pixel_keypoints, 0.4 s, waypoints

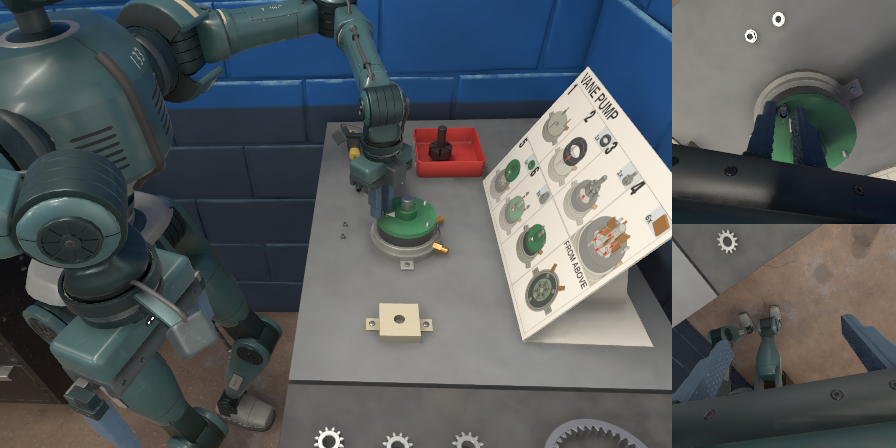R -158 147 440, 6 75 66, -37 63 -69, 110. L 84 -30 876, 5 76 65, 75 -46 48, 17. Base. Camera 636, -6 -75 -66

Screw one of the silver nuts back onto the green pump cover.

R288608501 L544394500544471498544481501 B500500500
